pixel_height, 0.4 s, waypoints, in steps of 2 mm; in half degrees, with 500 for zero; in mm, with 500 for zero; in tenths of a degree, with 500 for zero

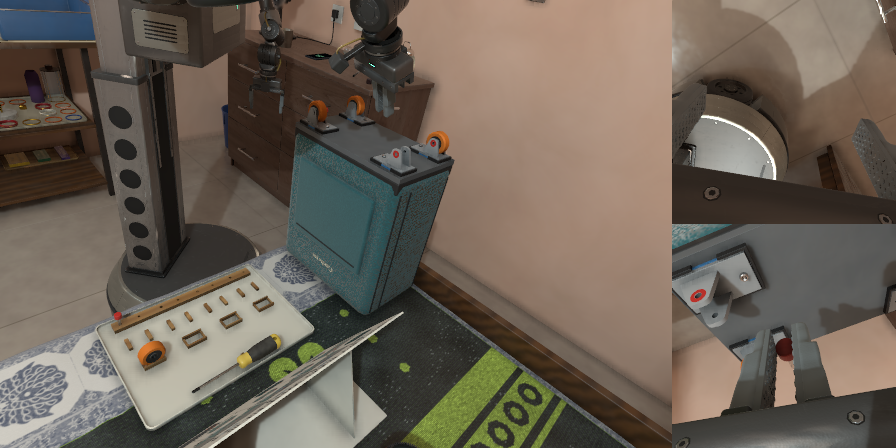R 131 225 773, 27 89 37, -63 -13 77, 13. L -212 544 1609, 0 100 -1, 100 0 -3, 110. Base. Camera 1217, 8 55 83, 99 -15 0

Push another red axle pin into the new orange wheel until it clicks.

R414136470496493481487 L265107336 B500500500
